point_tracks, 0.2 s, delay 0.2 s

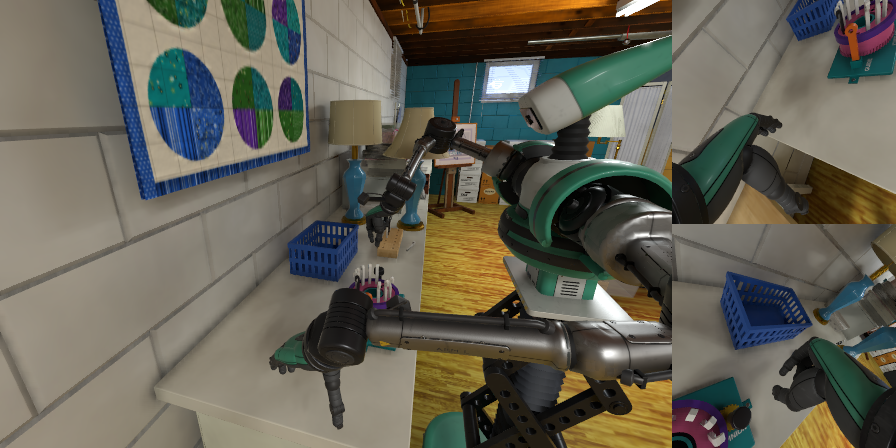R 121 53 957, 1 94 35, -36 -33 87, 7, tips 15 31 124, 15 63 125, 7 43 69, -10 41 62, -22 40 55. L -33 264 487, 0 94 33, 56 27 -79, 96, tips 15 17 120, 21 -111 122, 4 -112 123, -12 -112 118, -28 -109 99. Base. Camera 548, -1 -94 -34
0: (375.0, 203.1, 0.914)
1: (375.7, 241.4, 0.945)
2: (371.5, 238.1, 0.968)
3: (0.015, 0.031, 0.124)
4: (0.015, 0.063, 0.125)
5: (0.007, 0.043, 0.069)
6: (-0.010, 0.041, 0.062)
7: (-0.022, 0.040, 0.055)
10: (312.4, 325.5, 0.448)
11: (334.7, 415.9, 0.442)
12: (297.9, 365.0, 0.533)
13: (0.015, 0.017, 0.120)
14: (0.021, -0.111, 0.122)
15: (0.004, -0.112, 0.123)
16: (-0.012, -0.112, 0.118)
17: (-0.028, -0.109, 0.099)
base: (0.000, 0.000, 0.000)

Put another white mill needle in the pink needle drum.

0: (381.1, 193.9, 1.049)
1: (382.5, 227.4, 1.081)
2: (376.8, 225.4, 1.100)
5: (0.006, 0.043, 0.073)
6: (-0.010, 0.041, 0.065)
7: (-0.021, 0.040, 0.058)
10: (312.8, 324.9, 0.448)
11: (335.0, 415.3, 0.442)
12: (298.2, 364.6, 0.533)
15: (0.004, -0.111, 0.123)
16: (-0.013, -0.112, 0.119)
